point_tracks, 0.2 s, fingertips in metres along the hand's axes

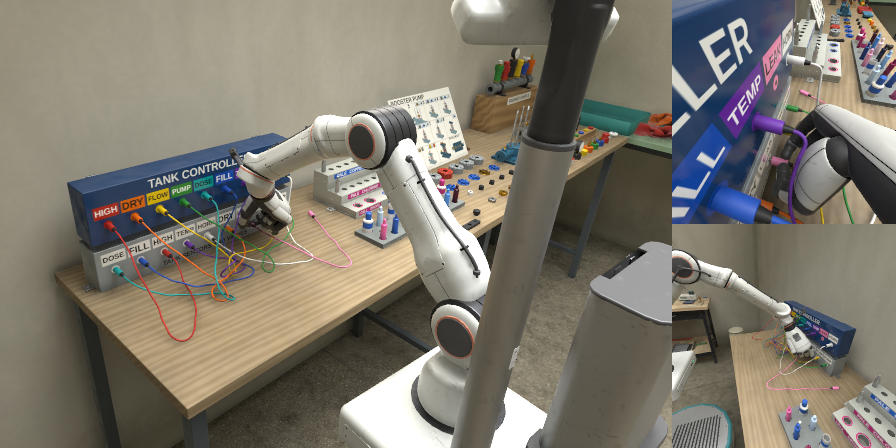R -243 8 1475, -54 62 57, 68 -8 73, 0, tips 23 52 155, 26 79 157, 9 64 89, -14 61 79, -31 60 72. Base. Camera 746, 6 -88 -46
0: (269.5, 198.6, 1.407)
1: (246.9, 226.1, 1.468)
2: (252.5, 225.5, 1.483)
3 thumb: (0.023, 0.052, 0.155)
4 index: (0.026, 0.079, 0.157)
5 middle: (0.009, 0.064, 0.089)
6 ring: (-0.014, 0.061, 0.079)
7 little: (-0.031, 0.060, 0.072)
base: (0.000, 0.000, 0.000)

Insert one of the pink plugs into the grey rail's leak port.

0: (266.1, 196.6, 1.410)
1: (243.6, 223.9, 1.472)
2: (249.2, 223.3, 1.487)
3 thumb: (0.027, 0.073, 0.144)
4 index: (0.030, 0.058, 0.145)
6 ring: (-0.014, 0.062, 0.079)
